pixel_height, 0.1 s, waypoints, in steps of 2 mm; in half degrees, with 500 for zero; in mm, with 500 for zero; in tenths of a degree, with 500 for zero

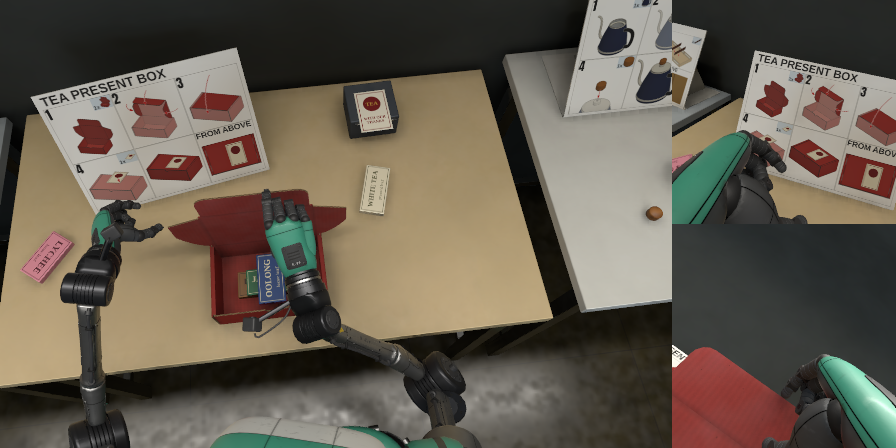R -118 821 382, -27 43 86, -15 -90 40, 30, tips 15 15 124, 15 77 125, 6 44 74, -10 40 66, -21 39 59. L -381 918 408, 47 70 53, 73 2 -68, 33, tips 15 -13 125, 15 -80 125, 6 -43 74, -10 -40 66, -21 -39 60. Base. Camera 1898, 0 92 39, 100 0 0

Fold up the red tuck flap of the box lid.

R271206539501502503501t500499500i500500500m500500500l501500499 L144216490500501500501t500500500i500501500m500500500r501500499l501500500 B500500500
